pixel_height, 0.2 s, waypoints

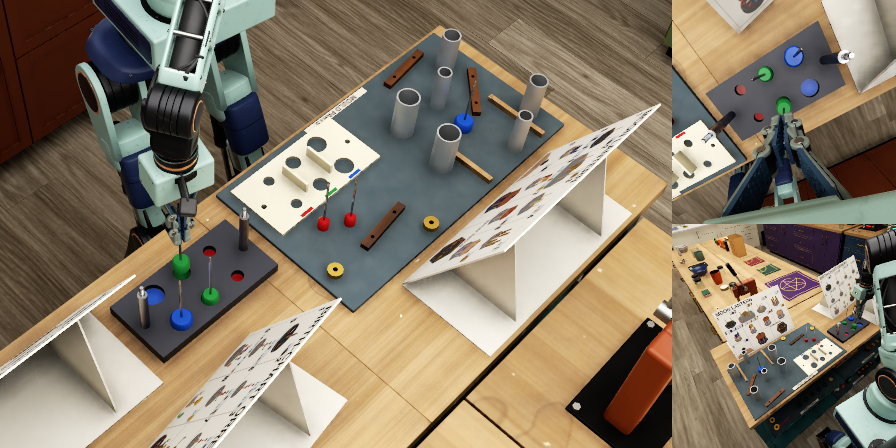R -123 1402 982, 0 100 -1, -85 -1 -53, 2. Base. Camera 1539, 7 81 58, 100 -9 0

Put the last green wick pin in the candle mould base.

R179233129500500500498 B500500500
